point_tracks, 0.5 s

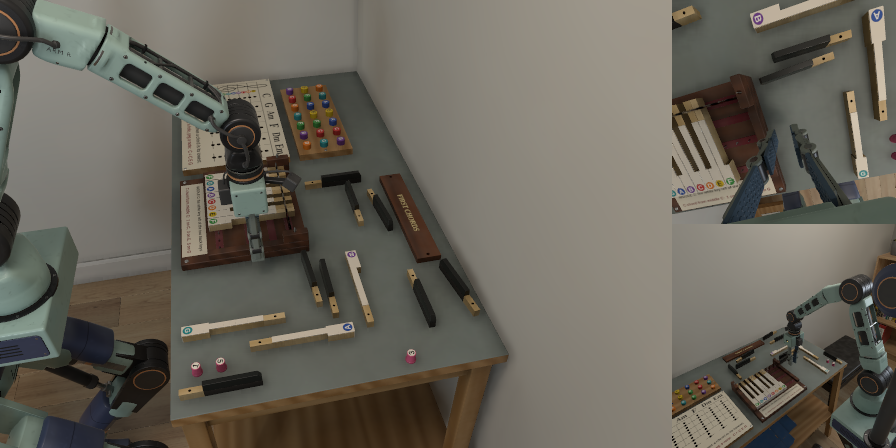R -157 43 1111, 0 72 69, 21 68 -71, 25. Base. Camera 839, -1 -75 -66
0: (248.6, 198.9, 1.028)
1: (254.1, 237.0, 1.126)
2: (256.5, 253.0, 1.095)
base: (0.000, 0.000, 0.000)

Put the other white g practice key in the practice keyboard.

0: (238.5, 244.9, 0.946)
1: (245.9, 284.2, 1.041)
2: (247.9, 302.3, 1.008)
